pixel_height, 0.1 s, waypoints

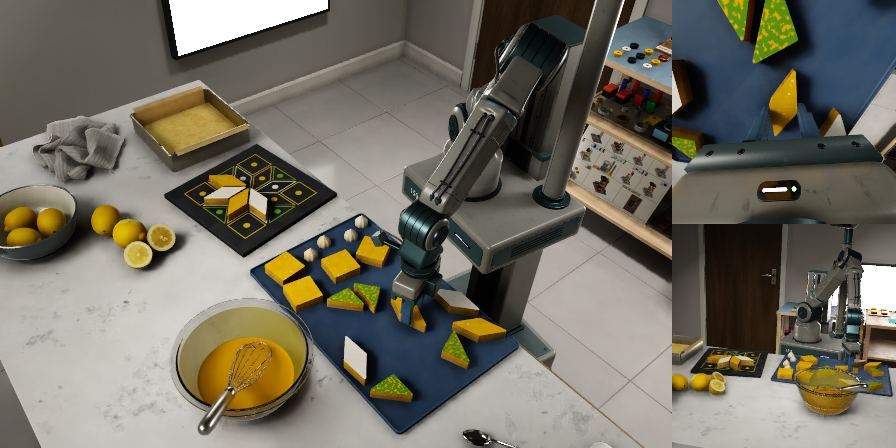R 155 976 830, -1 100 0, 53 0 85, 37. Base. Camera 1004, 0 67 74, 100 -1 0

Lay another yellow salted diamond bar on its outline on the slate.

R412300055500501500497 B500500500
